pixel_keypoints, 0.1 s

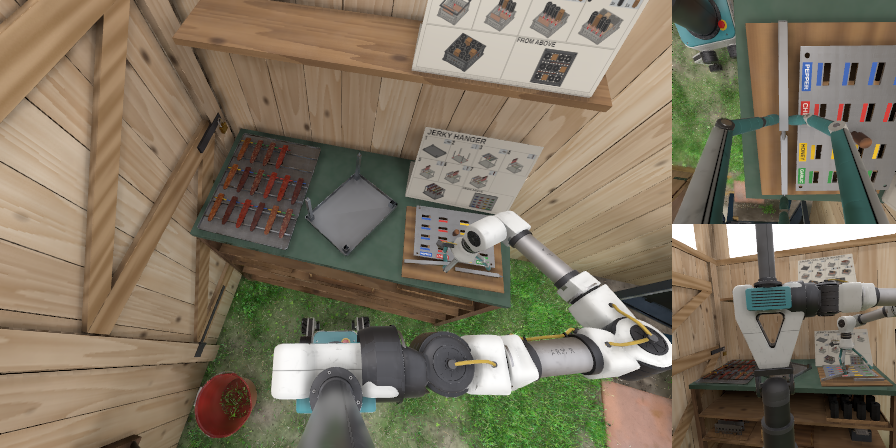R 409 145 1052, 0 41 91, 64 -70 31, 96, tips 0 -14 200, 9 7 200, -119 69 177. Base. Camera 1084, -1 -42 -91

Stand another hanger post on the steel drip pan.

R622533452601566459616534456t500507498i496491498m500500500 B500500500
